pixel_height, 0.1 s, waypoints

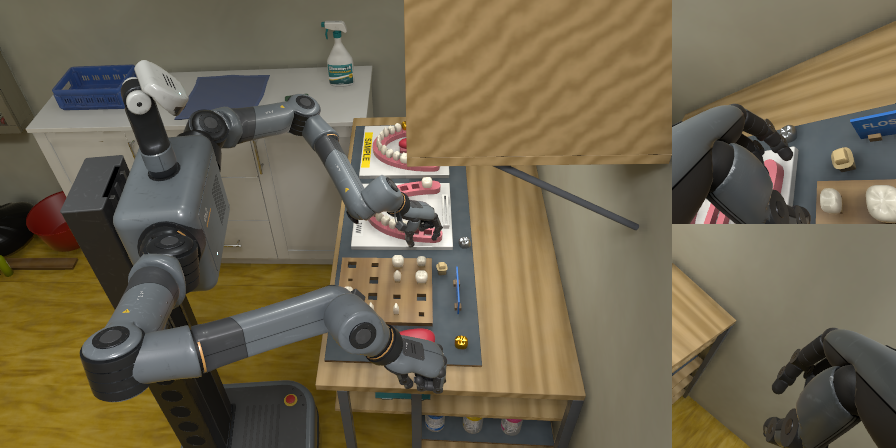R 59 940 580, 0 100 -1, 100 0 1, 13, tips 17 26 123, 25 66 125, 6 44 75, -13 40 67. L 121 1158 1147, 0 100 0, -91 0 -43, 31, tips 16 -14 124, 26 -78 125, 6 -44 75, -13 -40 67. Camera 1270, -7 69 72, 100 9 0

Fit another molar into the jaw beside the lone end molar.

R420380330500499500501t500499500i500500500m500499500r500500499 L421252105500525500499t500500500i500500500m500500499r500500498
